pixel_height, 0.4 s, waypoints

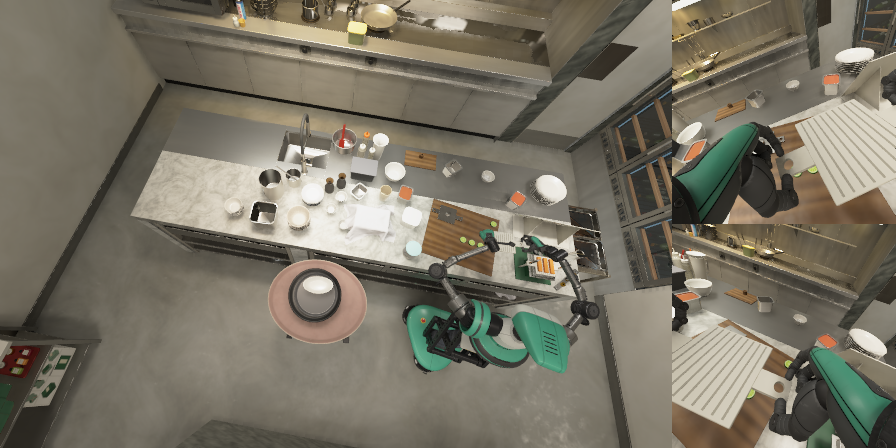R 1237 1615 527, -37 93 5, 14 0 99, 16, tips 17 25 107, 17 67 108, 6 45 63, -10 44 56, -22 42 51. L 1026 1611 556, 32 95 -4, -13 0 -99, 16, tips 17 -25 107, 18 -67 108, 6 -45 63, -10 -43 56, -22 -42 51. Base. Camera 1925, 5 93 37, 100 -5 0

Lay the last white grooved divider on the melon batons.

R545247312500488500485t501518492i503482490m500500500r500500499l501499501 L512245316501487494485t503480490i503520488m500500500r500500500l501501500 B500500500
